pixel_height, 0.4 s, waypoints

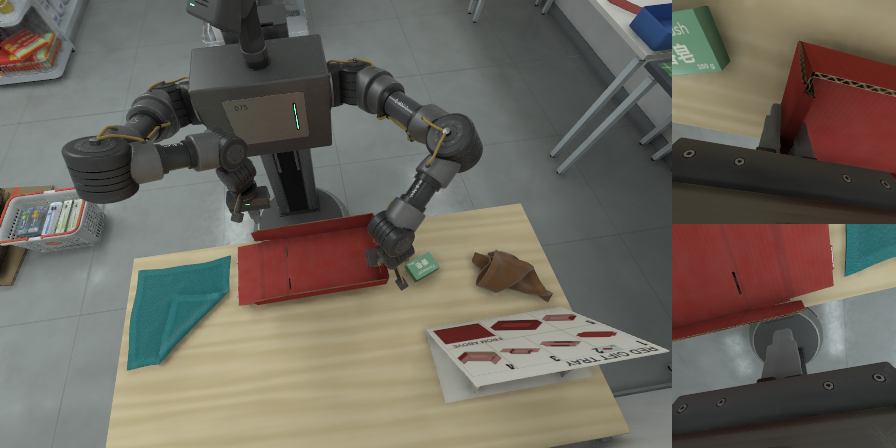R -257 843 451, 2 99 -10, -99 0 -15, 0. L 118 921 347, -4 97 25, -99 0 -15, 9. Base. Camera 995, -2 89 45, 100 2 0

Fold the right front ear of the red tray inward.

R260224106499499500501 L380259074500500501498 B500500500
